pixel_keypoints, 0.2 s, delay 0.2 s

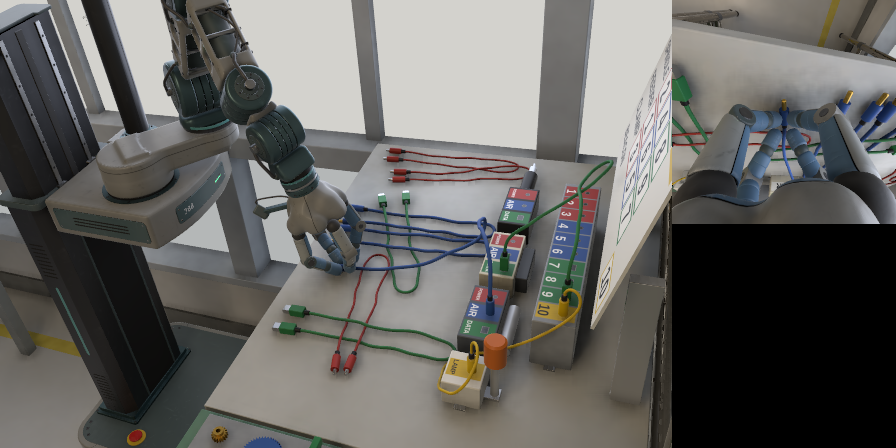R 12 64 1188, 40 77 49, 78 -57 25, 15, tips 0 -17 157, 18 0 156, 0 17 157, -17 0 156. Base. Camera 1634, -12 -80 -59

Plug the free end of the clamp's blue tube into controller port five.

R452463519464554521484539520t500499500i500500500m500500500r500500500 B500500500
